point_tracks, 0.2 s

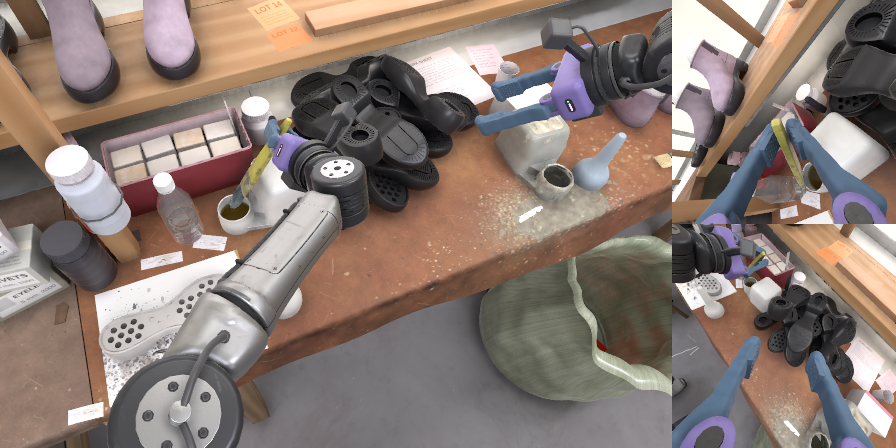R 220 -160 619, -65 8 75, 45 -76 47, 58. L -91 -145 720, -46 -51 73, 78 17 61, 7. Camera 766, 3 -52 -86
0: (591.0, 76.9, 0.528)
1: (487.9, 124.3, 0.600)
2: (504.1, 88.0, 0.637)
10: (309.9, 162.2, 0.633)
11: (285.3, 133.9, 0.729)
12: (270.5, 128.9, 0.712)

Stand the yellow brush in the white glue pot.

0: (591.1, 76.5, 0.528)
1: (487.9, 124.0, 0.600)
2: (504.0, 87.7, 0.637)
10: (301.2, 154.7, 0.639)
11: (275.4, 127.0, 0.732)
12: (264.3, 124.2, 0.721)
